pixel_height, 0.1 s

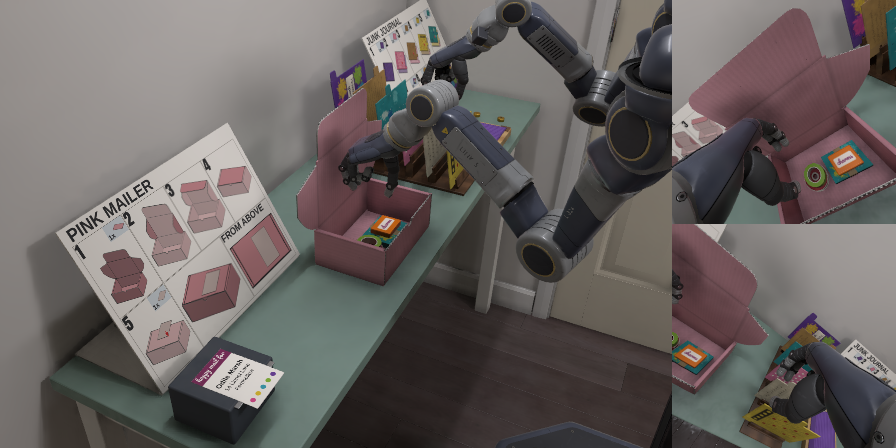R 224 568 1325, -1 100 -1, -88 0 47, 30, tips 15 24 125, 24 69 125, 6 69 125, -10 40 66, -21 39 59. L 64 651 1106, 1 100 6, 88 2 -47, 53, tips 15 -13 124, 24 -81 125, 6 -81 125, -10 -40 66, -22 -39 59. Base. Camera 815, 0 56 83, 100 1 0

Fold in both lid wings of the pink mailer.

R422096251496500502500t500500500i500500500m500500500r500500500l500500501 L361182193502499499499t500500500i500500500m500500500r500500500l500500500 B500500500
